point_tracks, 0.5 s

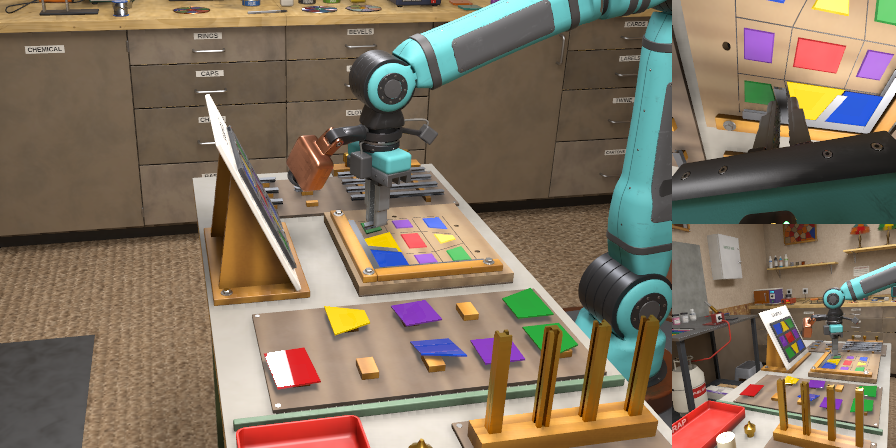R 66 -13 1338, -2 91 41, 55 35 -76, 11. Camera 571, 1 -91 -41
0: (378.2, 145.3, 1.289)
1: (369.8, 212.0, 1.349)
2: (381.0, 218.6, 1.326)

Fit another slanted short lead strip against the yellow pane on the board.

0: (375.1, 156.9, 1.295)
1: (367.9, 223.0, 1.355)
2: (378.1, 229.1, 1.333)
